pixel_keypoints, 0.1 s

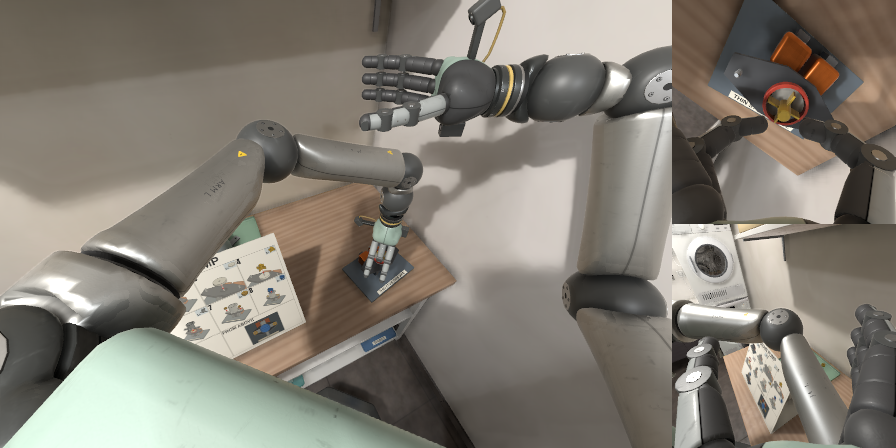R 50 -174 327, -99 -2 11, 9 -74 66, 126, tips 0 -75 145, 23 74 147, 0 74 147, -23 74 147. L 145 85 747, 0 66 76, 36 -70 61, 27, tips 0 23 129, 23 -102 129, 0 -22 131, -23 -102 129. Base. Camera 738, 0 -65 -76

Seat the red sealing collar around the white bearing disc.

R627304500 L551503506548527514542553496t500513503i500499500m500488503r500500500 B500500500
